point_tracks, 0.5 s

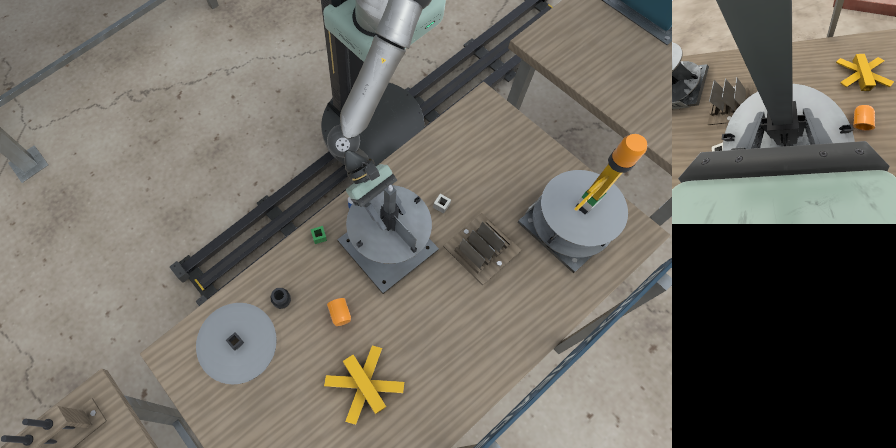R 135 -16 1377, 53 80 29, -79 59 -19, 52. Base. Camera 2178, -7 -39 -92
0: (365.1, 176.1, 1.341)
1: (401.3, 207.8, 1.383)
2: (378.8, 225.0, 1.370)
base: (0.000, 0.000, 0.000)

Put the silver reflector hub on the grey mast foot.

0: (365.9, 195.3, 1.439)
1: (398.2, 225.4, 1.481)
2: (380.1, 239.3, 1.469)
